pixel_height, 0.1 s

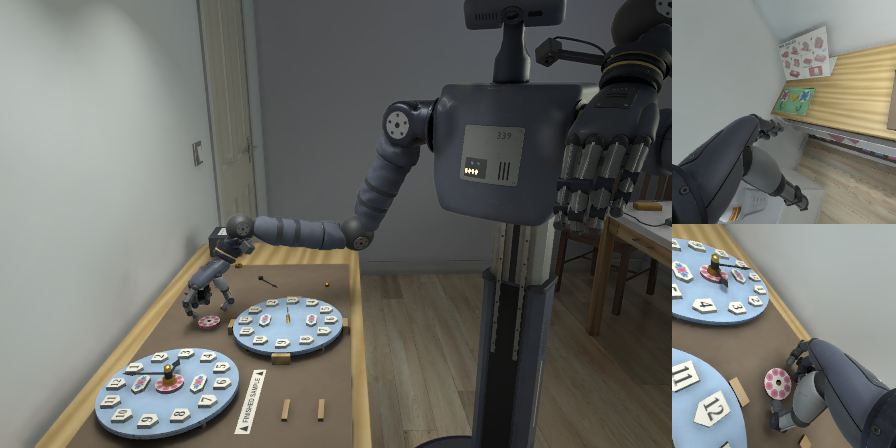R -320 557 1046, 5 99 -9, -87 0 -49, 38, tips 15 11 114, 15 83 115, 6 43 74, -10 40 66, -21 39 60. L 274 151 513, 0 100 0, 66 0 75, 96, tips 15 12 123, 21 -106 124, 4 -106 125, -13 -107 122, -28 -104 102. Base. Camera 607, -1 30 95, 100 2 0

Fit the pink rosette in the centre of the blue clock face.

R207314043503510501499t500500500i500500500m500500500r500500500l501500500 L582207456 B500500500
